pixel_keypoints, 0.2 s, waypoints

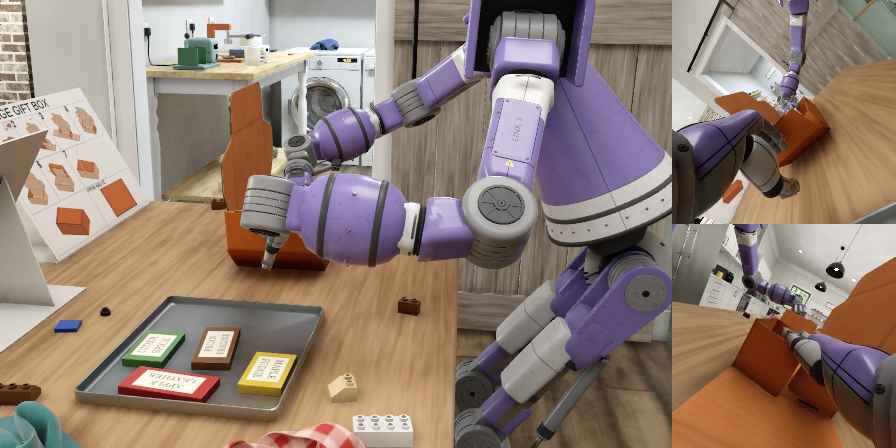R -64 9 1588, 8 97 -21, -13 -20 -97, 30, tips 56 103 75, 27 143 97, 4 153 102, -17 146 96. L -102 38 1204, -22 67 71, -11 70 -70, 46, tips 15 -16 124, 21 -77 126, 4 -78 125, -12 -78 121. Base. Camera 1248, 1 -96 -29

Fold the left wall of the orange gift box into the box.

R467430501473517503468509500t504497501i500499501r500499501 L435463501415560506424508505t500500500i500500500m499500500r500501500 B500500500
